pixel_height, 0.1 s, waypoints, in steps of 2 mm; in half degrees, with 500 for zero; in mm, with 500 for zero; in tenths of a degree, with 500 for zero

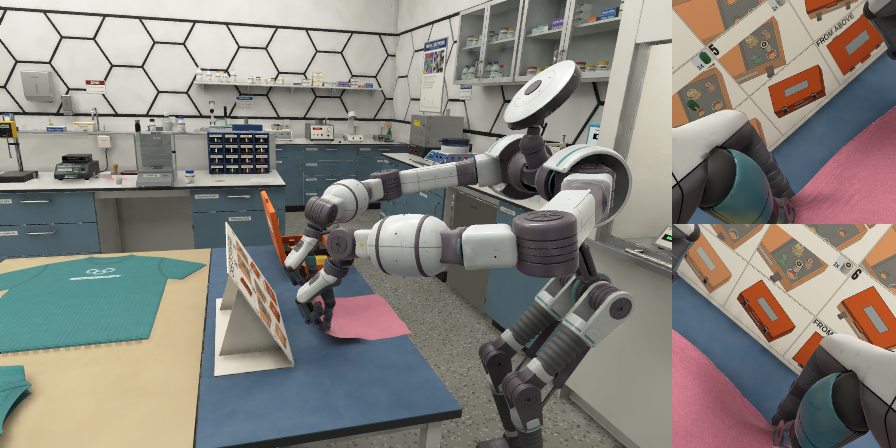R -75 588 1273, 25 97 7, -88 25 -40, 0, tips 19 49 154, 27 63 155, 9 56 79. L -20 587 1049, 24 97 6, 97 -25 3, 0, tips 19 -48 154, 26 -63 155, 9 -56 79. Base. Camera 1445, 1 28 96, 100 -3 0

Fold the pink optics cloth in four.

R294288430498500506500t504522493i502481493m500500500 L308324430500499505500t504480493i503519492m500500500 B500500500
